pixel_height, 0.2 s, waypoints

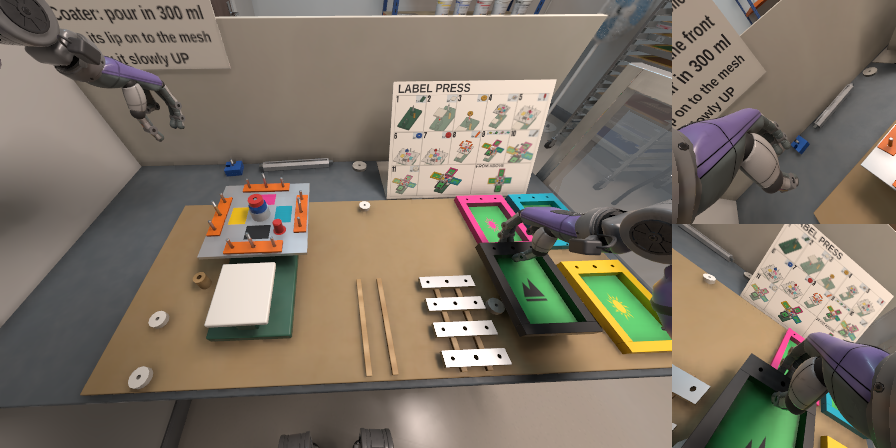R 369 389 263, 0 100 0, -4 0 100, 24, tips 16 28 124, 24 67 125, 7 67 125, -10 43 56. L -363 233 467, 0 100 0, -22 0 -98, 38, tips 15 -20 125, 24 -74 125, 6 -74 126, -10 -41 66. Base. Head -3 50. Camera 463, 0 76 65, 100 0 0

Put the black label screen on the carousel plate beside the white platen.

R489235092499500500485t503526490i498487496m499486495r500500500 L166127230500500500501t500500500i500500500m500500500r500500500 B500500500
